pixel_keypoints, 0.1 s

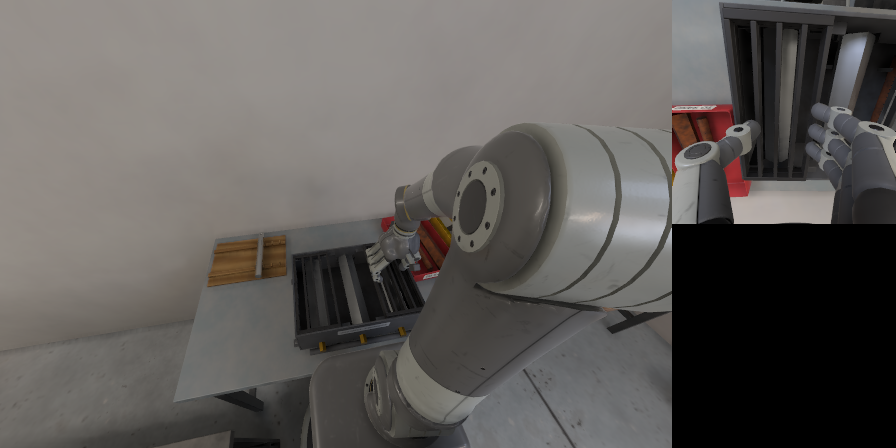R 178 141 730, -3 69 72, -99 10 -14, 65, tips 0 -44 175, 30 44 178, 0 44 178, -30 44 178. Base. Camera 788, 0 -70 -72

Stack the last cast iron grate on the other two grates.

R548528481556561484528566481t500499500i500499500m500499500r500499500 B500500500
